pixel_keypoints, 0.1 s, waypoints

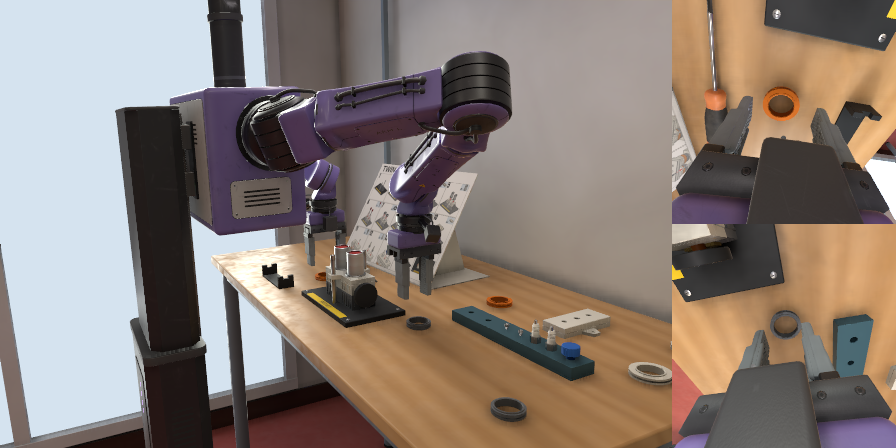R 155 130 1095, 3 98 19, 91 -11 41, 41. L -25 87 1416, 4 98 19, -91 12 -41, 72. Base. Camera 416, -4 -98 -19

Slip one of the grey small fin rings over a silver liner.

R576518502564610502590602501 L487481500 B500500500
